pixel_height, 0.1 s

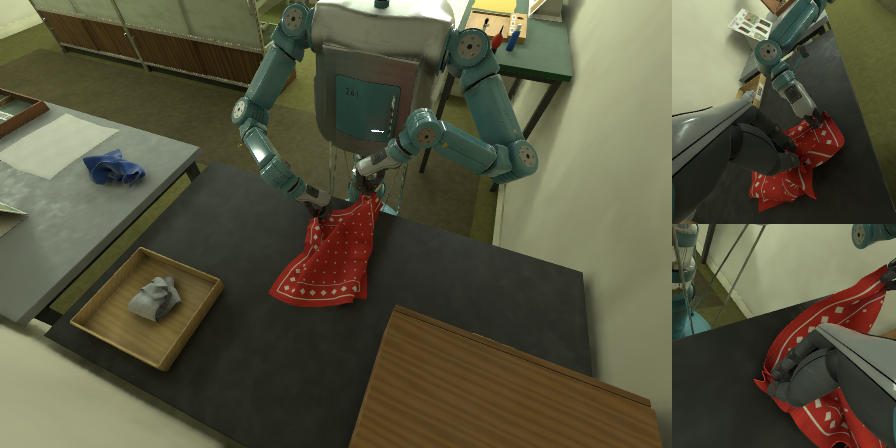R -55 766 612, 2 100 0, 100 -2 -9, 2, tips 15 31 124, 21 47 125, 4 49 125. L 87 601 571, 0 100 0, 99 0 13, 0, tips 15 -37 125, 22 -50 126, 4 -47 126. Base. Camera 781, 0 80 60, 100 0 0

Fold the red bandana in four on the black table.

R319211026500500499498t502513497i499492497m500498499 L367188180t501490497i499507498m500504498 B500500500
